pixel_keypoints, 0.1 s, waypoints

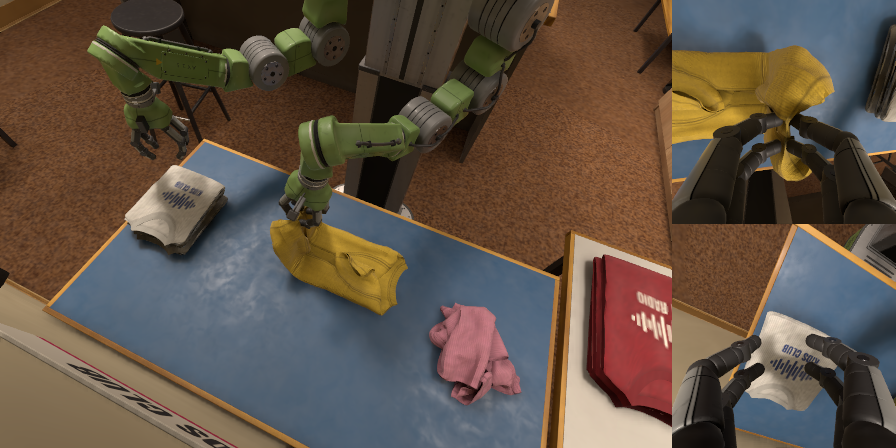R -428 -188 847, -6 53 84, 100 -3 9, 49, tips 19 -32 147, 18 32 147, -18 33 147, -18 -32 147. L -79 -22 777, -23 45 86, -88 -47 1, 2, tips 18 11 145, 18 -7 143, -18 -8 144, -18 10 145. Base. Camera 1615, 6 -53 -85

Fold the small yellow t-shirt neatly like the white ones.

R312330500315388500346388500t500499500i500499500m500500500r500500500 L477444487467485490473489489t500478488i500528483m500530482r500468480 B500500500
